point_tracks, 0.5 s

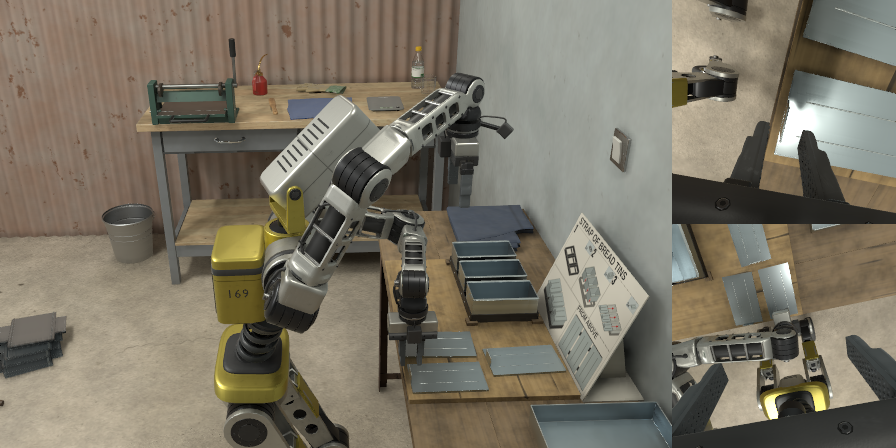R 253 -71 1441, 2 90 44, 4 44 -90, 110. L 177 320 1649, 2 90 45, 100 -3 3, 28. Base. Camera 1095, -2 -90 -44
0: (461.1, 133.2, 1.387)
1: (451.4, 176.5, 1.499)
2: (464.1, 201.6, 1.382)
10: (411.5, 316.0, 1.596)
11: (420.0, 358.0, 1.650)
12: (399.7, 358.8, 1.649)
base: (0.000, 0.000, 0.000)

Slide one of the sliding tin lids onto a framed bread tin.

0: (461.1, 133.1, 1.387)
1: (451.5, 176.5, 1.499)
2: (464.1, 201.6, 1.382)
10: (410.8, 328.3, 1.612)
11: (419.2, 369.6, 1.666)
12: (399.1, 370.3, 1.664)
